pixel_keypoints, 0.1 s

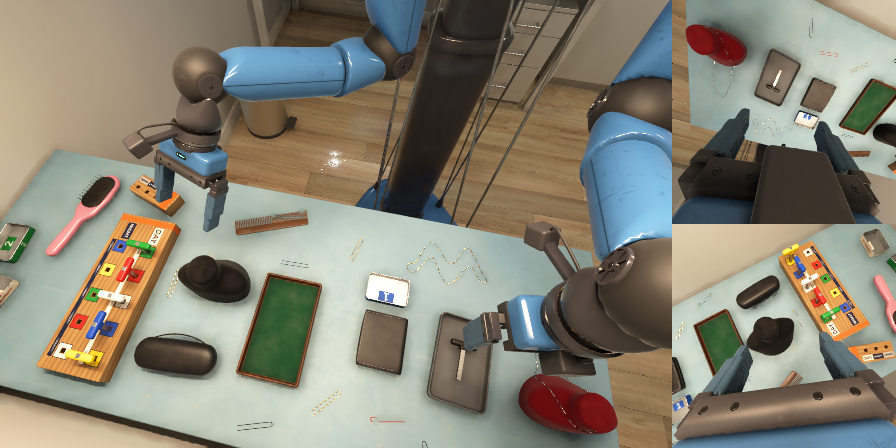R -256 -28 578, -33 78 53, -86 -49 18, 94. L 225 148 428, -1 45 89, -100 -5 2, 94. Base. Camera 729, 1 -45 -89

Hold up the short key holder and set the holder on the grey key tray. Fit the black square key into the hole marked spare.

R361378499379497499328450499 L736640501631664500720672500 B500501500
